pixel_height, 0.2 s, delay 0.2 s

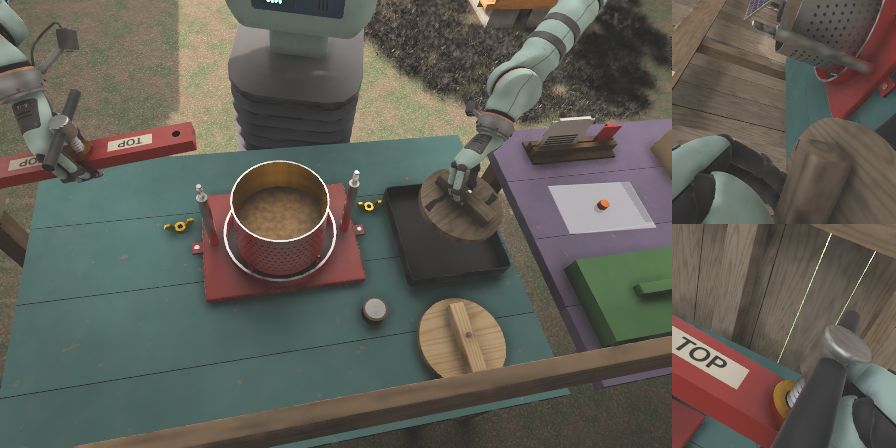R -299 525 394, 41 91 5, 12 0 -99, 7, tips 13 28 101, 19 52 102, 4 45 103. L 301 632 464, 13 89 -44, 76 19 62, 23, tips 13 -20 104, 18 -55 105, 3 -56 105. Base. Camera 775, 9 85 52, 99 -10 0

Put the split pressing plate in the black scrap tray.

R089163254500500500493t500526488i498478489m500496499 L453205099499496500485t502476492i499514495m500508497 B500500500
